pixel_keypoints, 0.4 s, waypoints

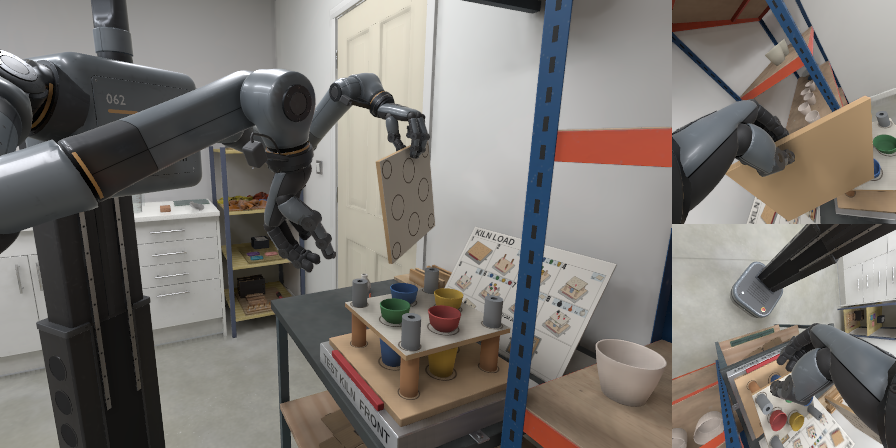R -28 45 567, 60 79 13, -63 38 67, 26, tips 17 25 124, 25 68 125, 6 68 124, -13 40 66. L 171 -165 895, 19 98 0, -72 14 68, 5, tips 17 -36 123, 24 -57 124, 6 -56 124, -14 -43 56. Base. Camera 498, 0 -98 -21

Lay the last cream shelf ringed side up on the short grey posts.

R427363532479460564462467568t500500500i500500500m500500500r500500500 L552300406557385398562381399t503469485i499515494m500514492r500500500 B500500500
